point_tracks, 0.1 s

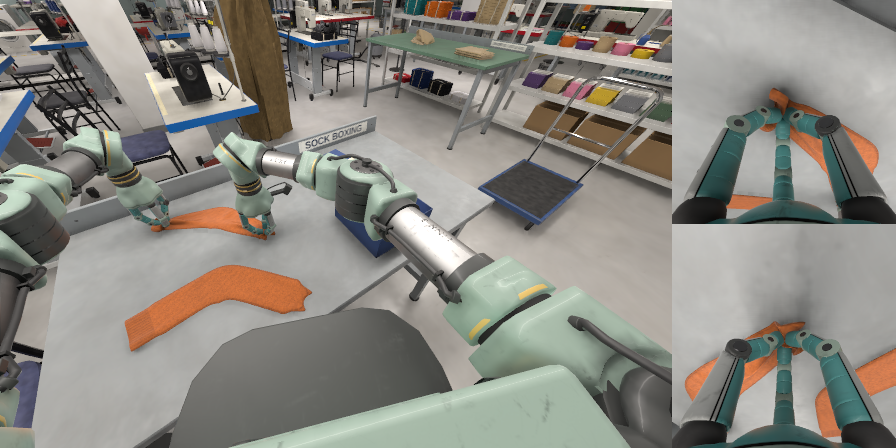R -208 15 651, -1 67 74, -5 74 -67, 3, tips 0 -8 147, 8 5 147, -9 6 147. L -516 -8 670, 0 67 74, 12 -74 67, 2, tips 0 7 147, 8 -6 146, -7 -6 146. Base. Head -11 48. Camera 509, 0 -67 -74
0: (252.3, 196.8, 0.561)
1: (264.4, 225.1, 0.658)
2: (262.3, 231.0, 0.643)
3: (0.000, -0.008, 0.147)
4: (0.008, 0.005, 0.147)
5: (-0.009, 0.006, 0.147)
10: (135.8, 188.8, 0.581)
11: (164.6, 217.6, 0.677)
12: (160.0, 222.9, 0.663)
13: (0.000, 0.007, 0.147)
14: (0.008, -0.006, 0.146)
15: (-0.007, -0.006, 0.146)
base: (0.000, 0.000, 0.000)
head: (-0.196, 0.830)

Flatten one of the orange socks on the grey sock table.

0: (249.5, 187.7, 0.535)
1: (263.8, 215.1, 0.641)
2: (259.0, 228.8, 0.606)
3: (0.000, 0.019, 0.129)
4: (-0.025, -0.014, 0.118)
5: (0.022, -0.012, 0.120)
10: (126.7, 180.8, 0.553)
11: (161.1, 208.4, 0.659)
12: (149.2, 221.6, 0.624)
13: (0.000, -0.021, 0.128)
14: (-0.022, 0.013, 0.119)
15: (0.024, 0.013, 0.118)
